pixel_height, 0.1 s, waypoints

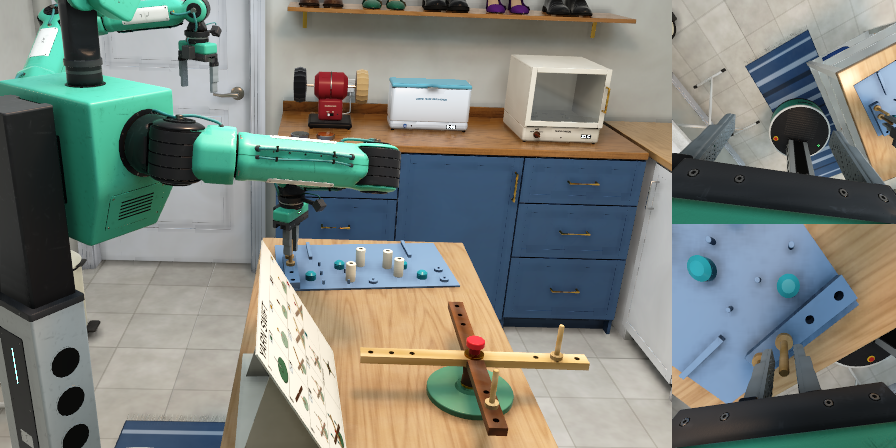R -92 747 1699, 0 100 0, -42 0 -91, 23. L -378 387 2017, 0 100 0, 80 0 -60, 110. Base. Camera 818, 1 37 93, 100 -4 0

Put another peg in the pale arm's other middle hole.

R290247072500502500477 L198084431500500500500 B500500500
